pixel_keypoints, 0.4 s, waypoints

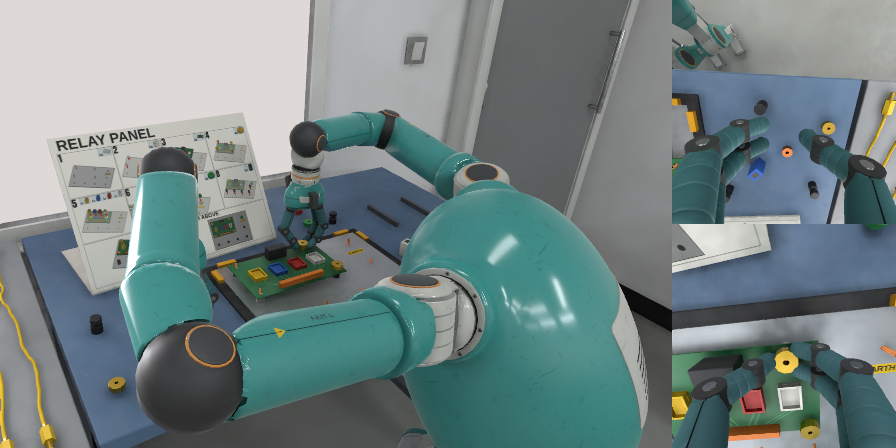R -75 39 1175, -8 89 45, 84 -18 51, 13, tips 0 -16 145, 12 15 146, -12 15 145. L -232 145 785, -9 88 47, -81 21 -54, 29, tips 0 24 145, 12 -23 146, -12 -22 146. Base. Camera 623, 8 -89 -46

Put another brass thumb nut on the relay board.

R468451501460524510470526492t500520491i500484493m500483492 L337542500323655498358638501t500500500i500499500m500500500 B500500500
